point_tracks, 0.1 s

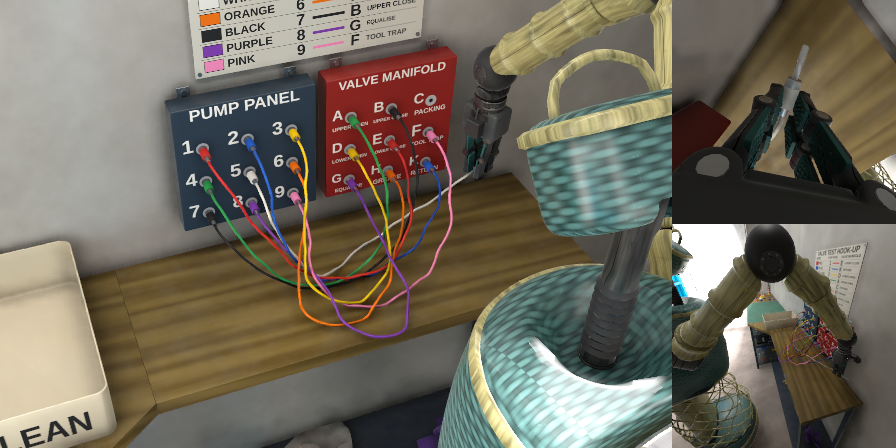R 296 -125 1858, -3 74 67, 71 49 -51, 14. Base. Camera 2007, 1 -77 -64
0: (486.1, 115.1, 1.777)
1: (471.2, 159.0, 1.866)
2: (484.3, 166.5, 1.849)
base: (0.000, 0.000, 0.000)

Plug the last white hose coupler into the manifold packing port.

0: (487.4, 106.1, 1.754)
1: (474.6, 153.5, 1.837)
2: (483.3, 157.1, 1.828)
